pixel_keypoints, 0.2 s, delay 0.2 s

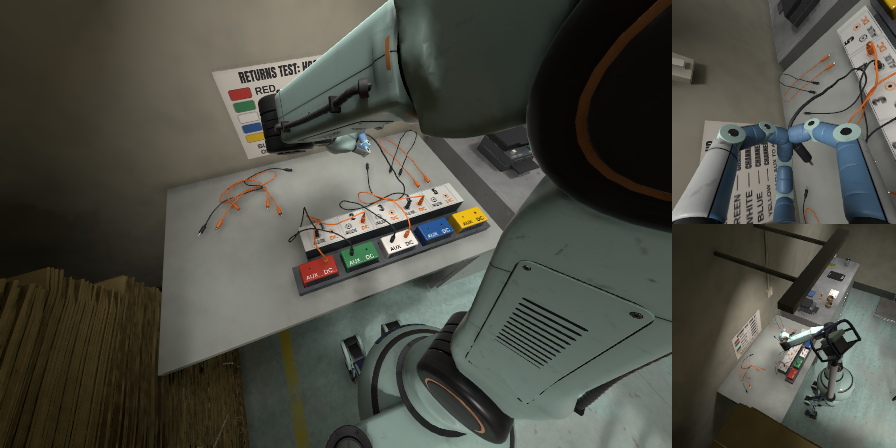R 62 -219 533, 54 -29 79, -34 78 52, 0, tips 0 -2 133, 9 8 133, -7 5 132. Base. Camera 1503, 0 -53 -85

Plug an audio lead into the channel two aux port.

R492429572522402538520428555t500520480i476483474m524485474 B500500500
